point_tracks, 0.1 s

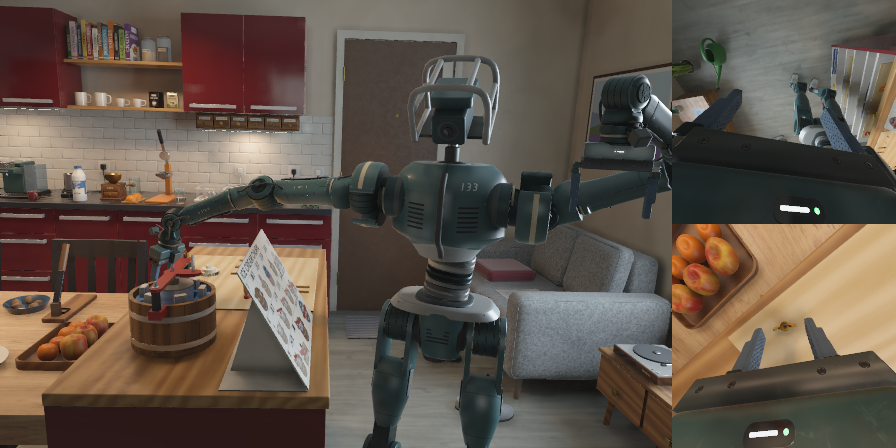R -561 176 1580, -29 91 30, 40 -17 90, 56. L 509 -28 916, -3 98 20, -93 -10 35, 110. Base. Camera 564, 3 -98 -20
0: (167.3, 244.5, 1.543)
1: (151.7, 281.1, 1.546)
2: (168.7, 274.7, 1.614)
10: (617.4, 142.7, 0.892)
11: (569.8, 204.8, 0.939)
12: (648.3, 211.0, 0.893)
base: (0.000, 0.000, 0.000)

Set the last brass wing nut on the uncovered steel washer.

0: (167.4, 248.8, 1.545)
1: (151.8, 285.3, 1.547)
2: (168.8, 278.8, 1.615)
10: (617.2, 142.6, 0.892)
11: (569.6, 204.7, 0.939)
12: (648.2, 210.9, 0.893)
